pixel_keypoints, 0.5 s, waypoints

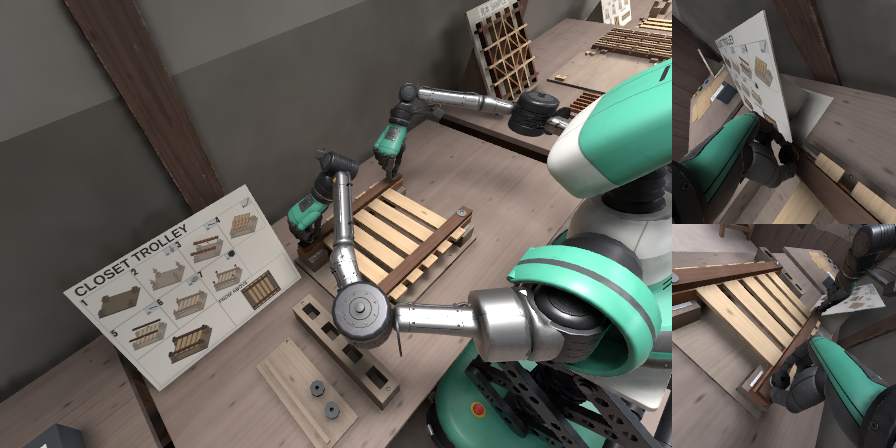R 173 -160 979, 10 67 73, -56 64 -52, 15, tips 16 25 124, 15 66 125, 7 43 65, -10 40 58, -21 41 53. L -74 27 842, 10 68 73, 94 -30 15, 13, tips 15 -27 124, 15 -65 125, 6 -44 65, -10 -41 57, -21 -41 53. Base. Camera 758, -10 -67 -73

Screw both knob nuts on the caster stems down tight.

R557369501558419493552422509t499510497i501490498m500501498r500501499l500501498 L463464500475514495467514505t502479494i503520493m500499498r500498498l500500499 B500500500
